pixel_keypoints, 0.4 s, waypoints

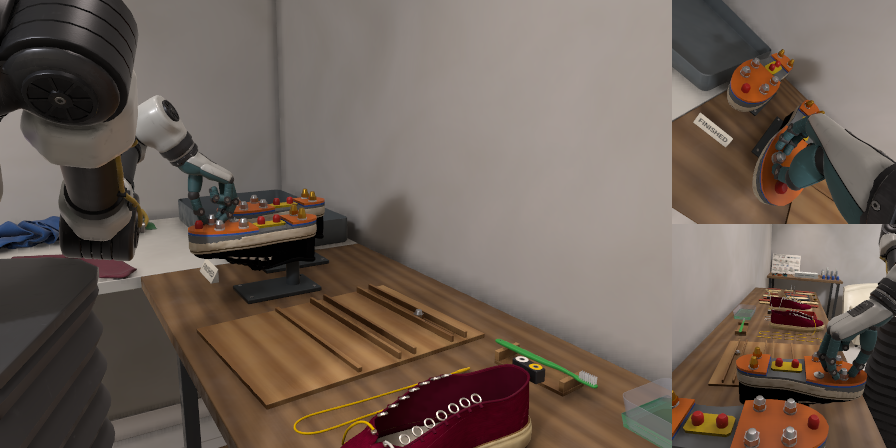R -248 -14 1120, 0 97 23, 82 -13 56, 20, tips 14 29 124, 24 63 125, 6 64 125, -10 41 61, -21 39 56. Base. Camera 418, -1 -97 -24

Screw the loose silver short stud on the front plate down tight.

R373399501374492490380484510t500500500i500501500m500500500r500500503l500500502 B500500500
